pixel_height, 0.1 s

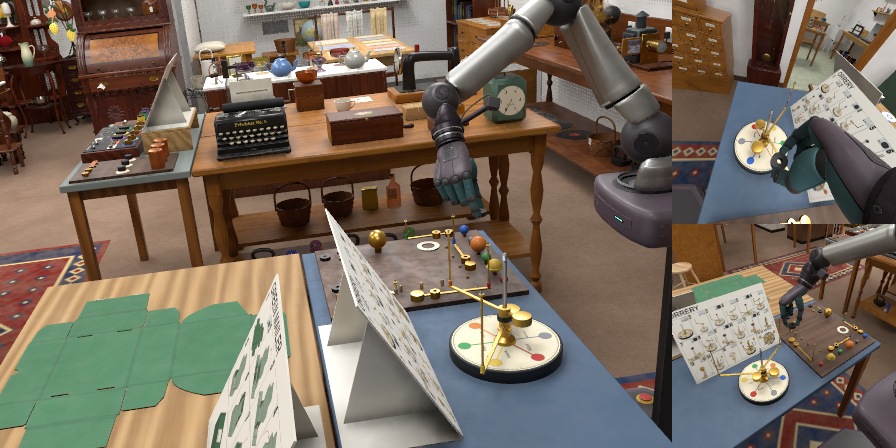R 235 492 1280, 33 94 -10, -30 1 -95, 11, tips 15 28 125, 15 65 126, 6 44 69, -10 41 61, -21 40 55. Base. Camera 736, -3 36 93, 100 9 0

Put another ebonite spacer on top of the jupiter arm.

R490218249499511500489t500507499i501494499m500500500r500500500l500500500 B500500500
